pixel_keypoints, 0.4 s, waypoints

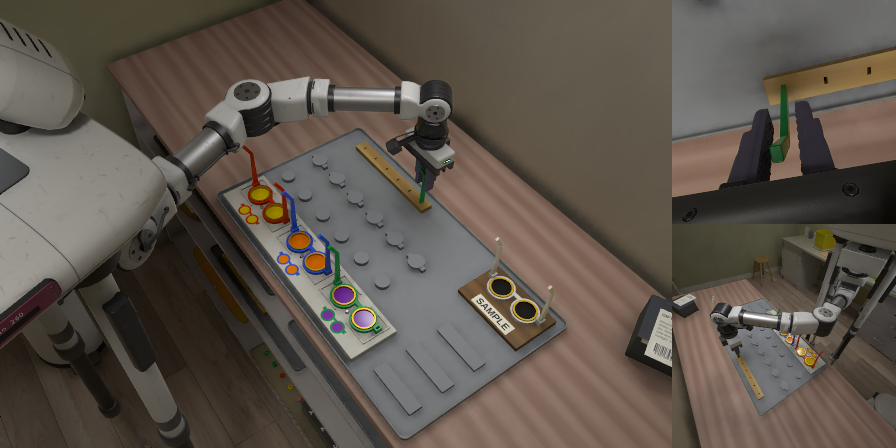R 195 -94 1451, 1 65 76, -56 -63 54, 20. Base. Camera 1134, -1 -65 -76

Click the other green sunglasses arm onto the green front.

R592376501589440505584432498
